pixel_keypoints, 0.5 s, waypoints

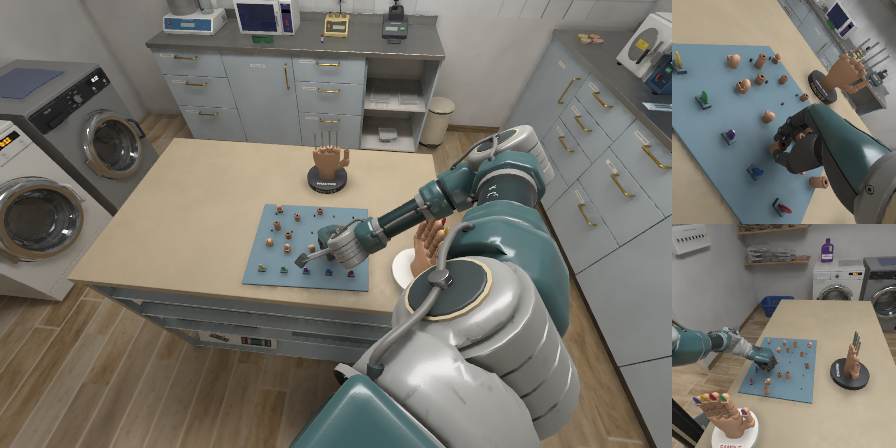R -21 86 784, 1 57 82, -35 -77 54, 10, tips 15 33 124, 24 58 126, 6 58 125, -10 40 63, -21 39 57. Base. Camera 718, 0 -60 -80

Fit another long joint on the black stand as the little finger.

R489483478491525484489517478t500513496i498492497m500495497r500500495l500501496 B500500500
